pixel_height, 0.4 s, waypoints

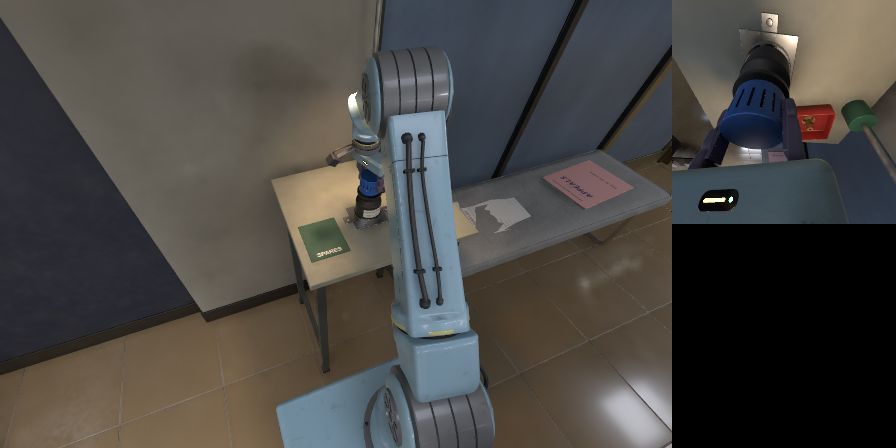R 74 549 663, 0 100 0, -63 0 77, 56. Base. Camera 679, 0 75 67, 100 0 0

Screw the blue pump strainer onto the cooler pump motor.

R372174129501605500491 B500500500
